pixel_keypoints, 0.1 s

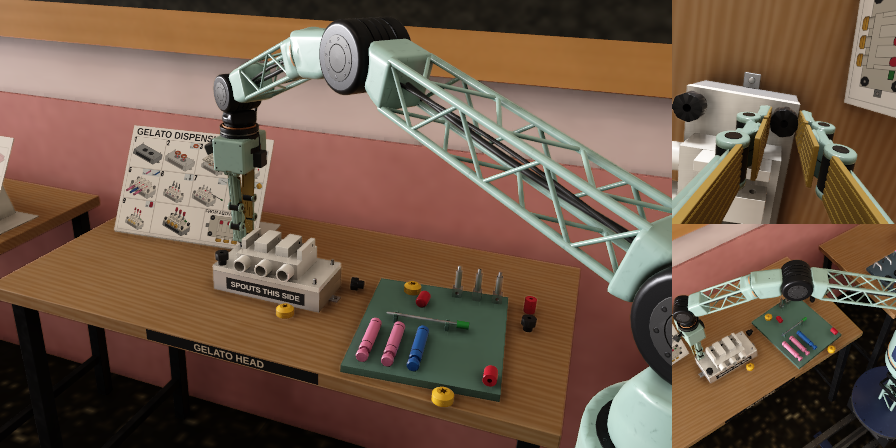R -227 12 1605, -2 92 40, 34 -37 86, 29. Base. Camera 765, 2 -92 -40

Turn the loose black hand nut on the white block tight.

R406437501401510505413502496 B500500500
